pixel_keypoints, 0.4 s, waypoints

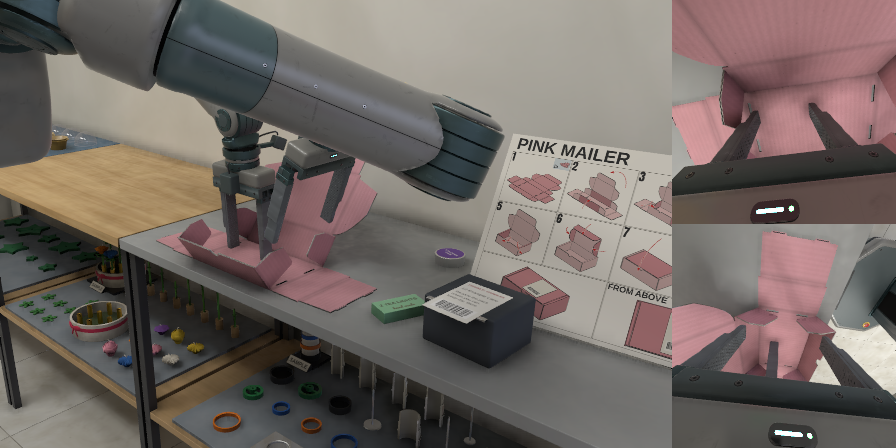R -61 0 1164, -26 81 53, -66 25 -71, 128. L -169 45 1305, 3 93 37, 75 23 -62, 84. Base. Camera 492, 1 -94 -33

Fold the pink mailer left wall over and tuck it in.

R484435508496505509435539505 L408460504432557503395535505 B500500500
